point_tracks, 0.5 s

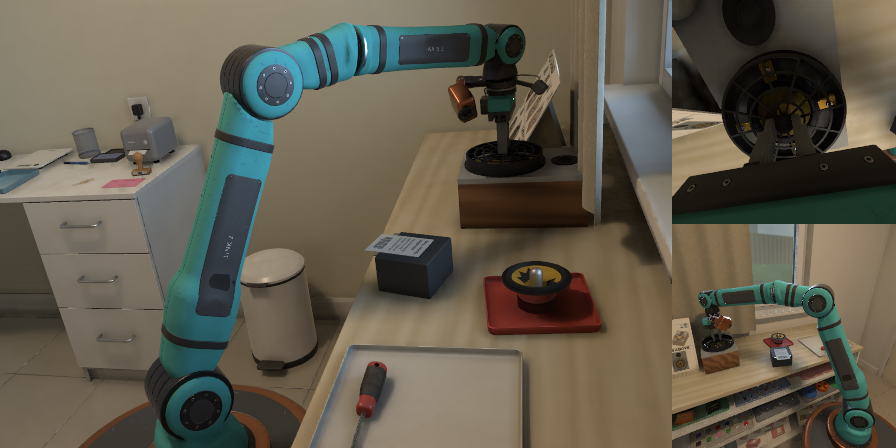R 376 -175 1496, 14 91 40, -33 42 -85, 22. Camera 641, -13 -91 -39
0: (500.5, 92.0, 1.448)
1: (503.8, 141.7, 1.514)
2: (501.6, 147.9, 1.478)

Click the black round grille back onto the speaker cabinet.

0: (501.3, 94.7, 1.452)
1: (503.6, 146.1, 1.507)
2: (502.6, 148.9, 1.490)
